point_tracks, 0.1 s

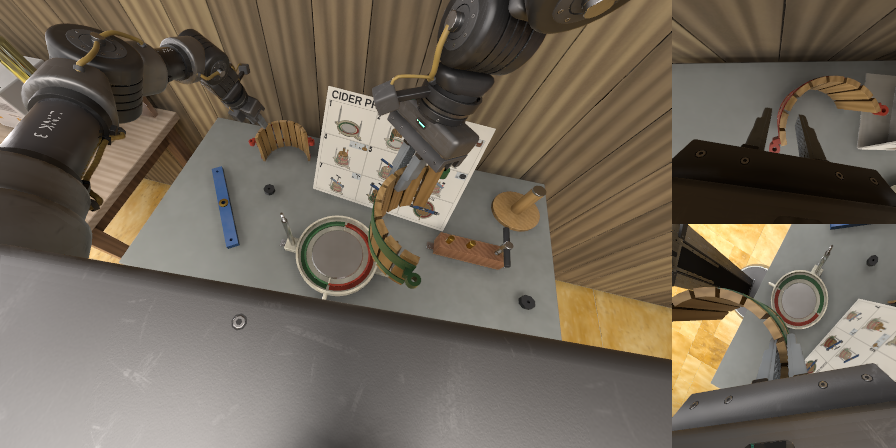R 102 -72 418, -23 56 80, -48 -78 41, 11. L -250 -330 837, 18 14 97, 87 45 -23, 34. Base. Camera 1498, 0 -46 -89
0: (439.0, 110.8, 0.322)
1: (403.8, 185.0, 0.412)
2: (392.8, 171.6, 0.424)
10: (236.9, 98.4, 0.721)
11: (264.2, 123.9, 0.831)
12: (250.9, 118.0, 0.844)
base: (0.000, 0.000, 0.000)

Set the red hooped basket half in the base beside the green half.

0: (400.1, 124.7, 0.369)
1: (374.3, 187.8, 0.458)
2: (367.4, 180.2, 0.465)
10: (237.2, 98.3, 0.721)
11: (264.3, 123.9, 0.832)
12: (251.0, 117.9, 0.844)
